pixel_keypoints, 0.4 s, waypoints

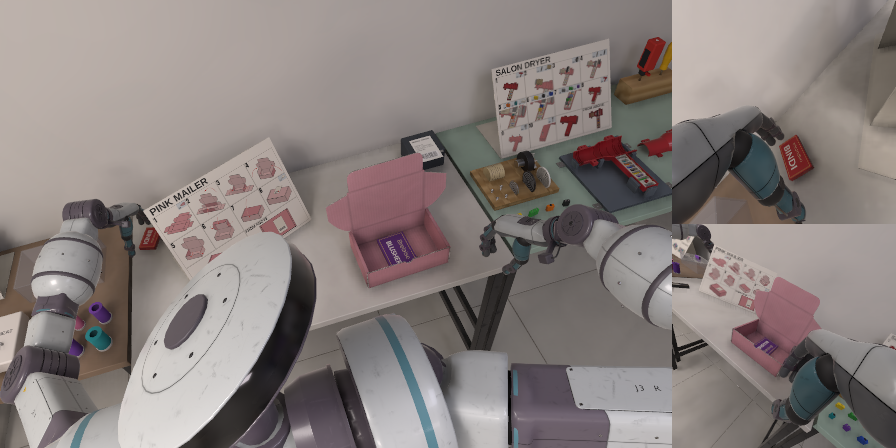R 392 83 1138, -8 65 75, -54 -66 52, 41, tips 21 27 154, 30 89 155, 5 89 154. L -628 36 1499, 6 66 75, -6 75 -66, 109, tips 21 7 153, 30 -123 154, 6 -123 155. Base. Camera 2029, -11 -63 -77

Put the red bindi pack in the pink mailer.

R679502499669563500651537499t500500500 L290473510298532513310490507i500500500m500500500 B500500500
